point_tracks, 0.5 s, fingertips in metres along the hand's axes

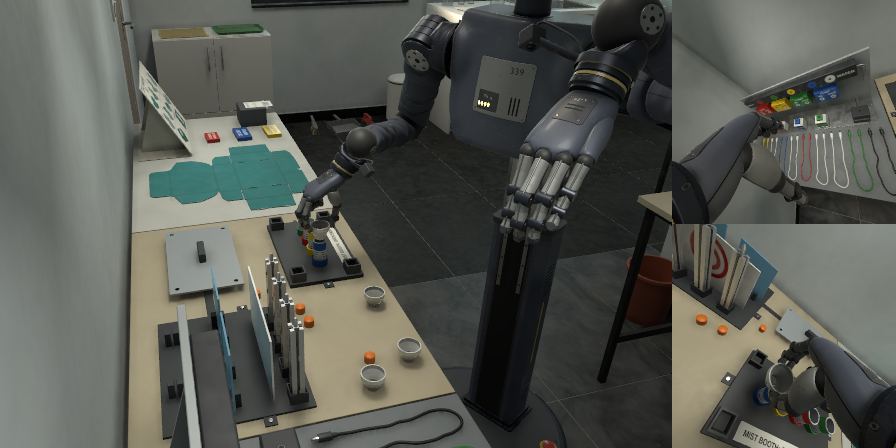R -38 1 1452, -1 88 48, -96 13 -25, 42, tips 15 19 124, 24 76 125, 6 76 125, -10 42 56, -22 42 51. L 235 -18 690, -1 88 48, 70 -34 63, 96, tips 15 12 123, 21 -106 124, 4 -106 125, -13 -107 122, -28 -104 102. Base. Camera 1638, 1 -88 -48
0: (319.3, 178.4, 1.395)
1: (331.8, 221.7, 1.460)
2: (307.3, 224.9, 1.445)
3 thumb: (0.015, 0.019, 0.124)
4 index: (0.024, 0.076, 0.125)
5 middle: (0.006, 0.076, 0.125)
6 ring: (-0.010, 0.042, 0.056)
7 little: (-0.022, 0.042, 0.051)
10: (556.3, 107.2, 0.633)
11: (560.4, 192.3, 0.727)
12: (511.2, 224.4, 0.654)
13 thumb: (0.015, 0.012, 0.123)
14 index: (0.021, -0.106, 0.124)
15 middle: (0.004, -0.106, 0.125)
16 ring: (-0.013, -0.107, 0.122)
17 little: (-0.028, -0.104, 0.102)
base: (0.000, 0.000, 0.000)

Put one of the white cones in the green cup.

0: (308.8, 154.4, 1.487)
1: (318.2, 196.4, 1.551)
2: (300.7, 198.6, 1.539)
3 thumb: (0.016, 0.030, 0.122)
4 index: (0.023, 0.070, 0.124)
5 middle: (0.006, 0.072, 0.124)
7 little: (-0.021, 0.041, 0.052)
10: (556.0, 107.1, 0.633)
11: (560.2, 192.2, 0.727)
12: (511.0, 224.2, 0.654)
